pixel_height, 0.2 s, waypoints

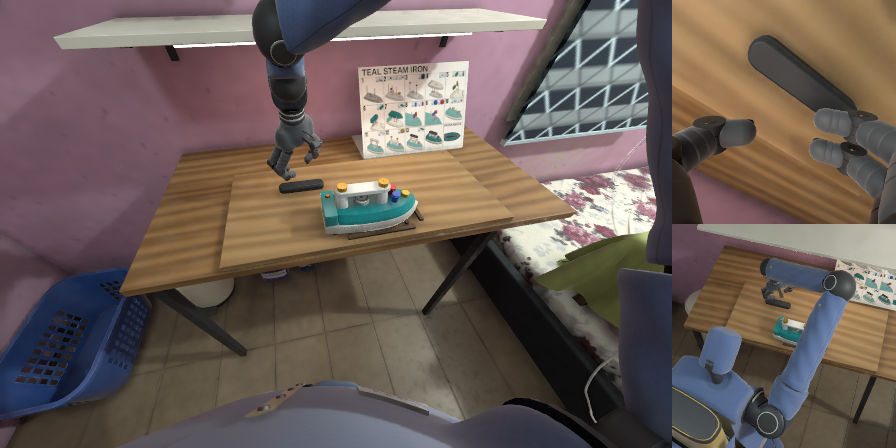R -115 398 592, -6 96 27, -72 14 -67, 48, tips 0 -36 158, 15 35 160, -15 35 160. Base. Head 3 48. Camera 479, 0 75 67, 100 0 0

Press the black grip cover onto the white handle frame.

R298167085489454487500t500500500i500500500m500500500 B500500500 E500500
